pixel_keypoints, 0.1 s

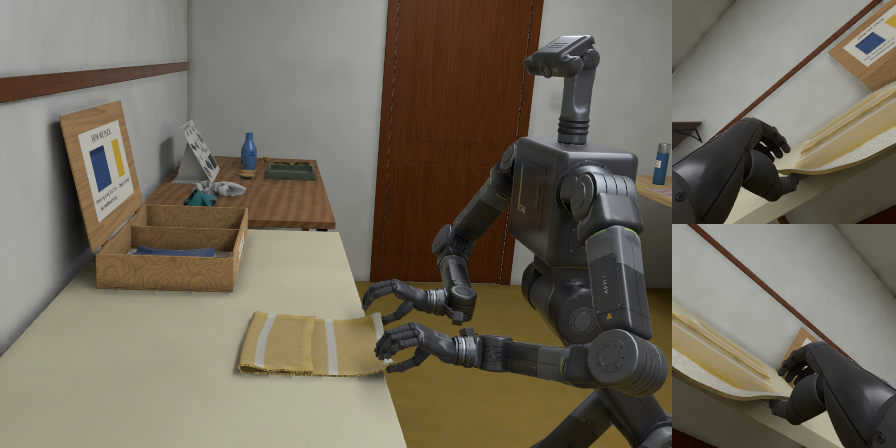R 86 214 1631, -85 52 7, -52 -82 -24, 31, tips 15 22 124, 21 70 125, 4 68 125, -13 68 122, -28 70 109. L 103 274 1385, -85 52 7, 52 82 23, 31, tips 15 -22 124, 21 -69 125, 4 -68 125, -13 -67 122, -28 -69 109. Base. Camera 1447, 5 -97 -24

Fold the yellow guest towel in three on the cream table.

R577593500540641500530620501t500503500i500496500m500495500r500494500l500495500 L599654500554711500544686501t500496500i500504500m500505500r500506500l500505500 B500500500
